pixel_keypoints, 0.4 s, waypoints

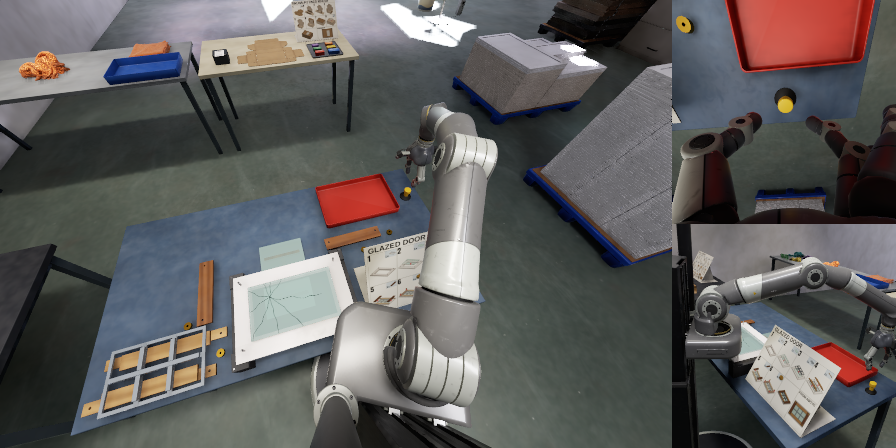R 341 -216 1012, 0 55 84, -14 -83 54, 60, tips 0 -42 176, 30 124 157, 0 41 178, -30 125 157. Base. Head 11 57. Camera 1680, 0 -54 -84

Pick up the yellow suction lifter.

R580411558575450554569431552t500500500i500500500m500500500r500500500 B500500500 E500500
